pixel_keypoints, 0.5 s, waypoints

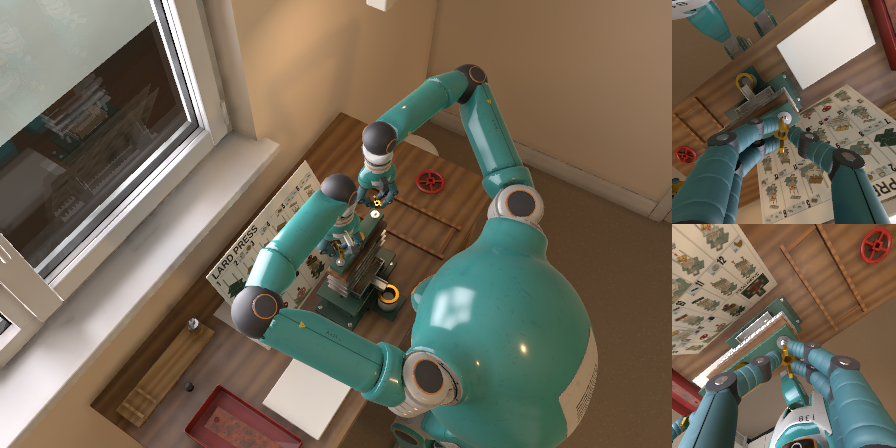R 97 -54 1459, 2 55 84, 92 -33 19, 5, tips 0 -10 145, 12 10 146, -12 13 146. L 10 63 1384, 2 55 84, -93 32 -19, 6, tips 0 12 145, 12 -11 146, -12 -10 146. Base. Camera 1511, -1 -55 -84

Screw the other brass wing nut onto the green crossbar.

R540424503535470503541466502t500516492i500488495m500484493 L503499503499543504506538503t500489495i500511495m500508497 B500500500
